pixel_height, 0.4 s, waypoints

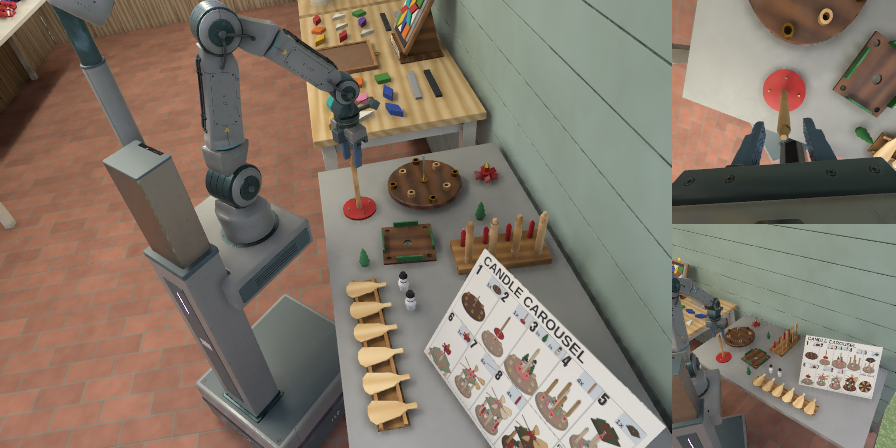R -70 834 1173, -1 100 0, 56 0 -83, 45. Base. Camera 1027, -10 67 73, 99 14 0

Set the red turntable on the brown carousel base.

R353170150500500500500
